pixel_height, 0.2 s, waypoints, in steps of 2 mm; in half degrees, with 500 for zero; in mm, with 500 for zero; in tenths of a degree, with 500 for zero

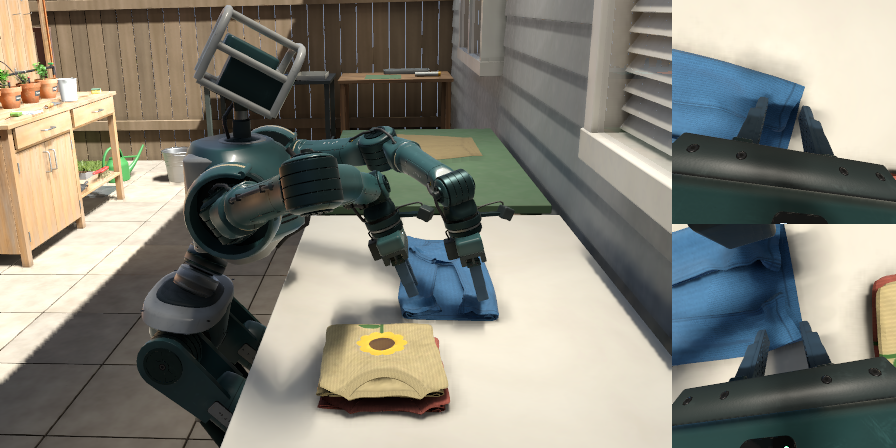R 134 526 1269, 37 93 -4, -9 0 -100, 39. L 267 532 1257, 26 96 -3, -9 -1 -100, 40. Base. Camera 1387, -1 30 95, 100 3 0

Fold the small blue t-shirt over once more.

R409296417501499503500 L480300415 B500500500
